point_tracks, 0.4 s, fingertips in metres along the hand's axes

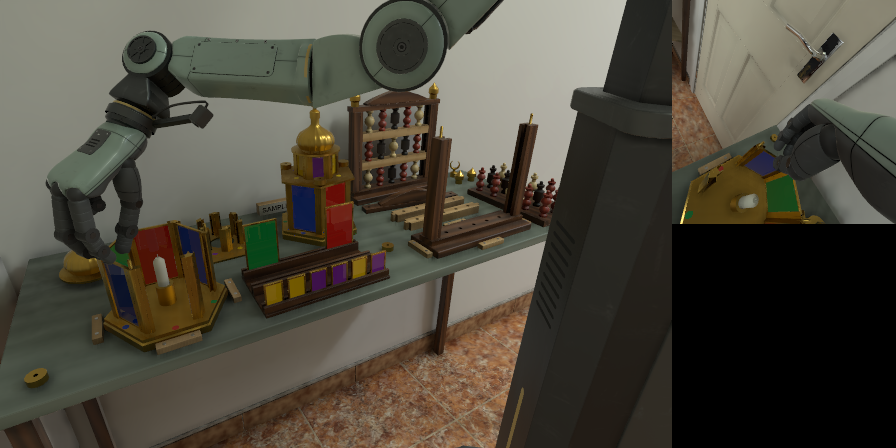R -310 31 565, -4 91 42, -55 33 -77, 8, tips 19 43 149, 30 69 150, 8 69 150, -13 52 69. Base. Camera 423, -1 -90 -43
0: (93.0, 161.5, 0.515)
1: (120.8, 241.8, 0.575)
2: (101.6, 249.2, 0.554)
3 thumb: (0.019, 0.043, 0.149)
4 index: (0.030, 0.069, 0.150)
5 middle: (0.008, 0.069, 0.150)
6 ring: (-0.013, 0.052, 0.069)
base: (0.000, 0.000, 0.000)

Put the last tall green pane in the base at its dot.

0: (121.8, 137.1, 0.528)
1: (152.0, 217.8, 0.590)
2: (123.8, 224.0, 0.569)
3 thumb: (0.020, 0.038, 0.149)
4 index: (0.030, 0.075, 0.150)
5 middle: (0.008, 0.075, 0.150)
6 ring: (-0.013, 0.049, 0.078)
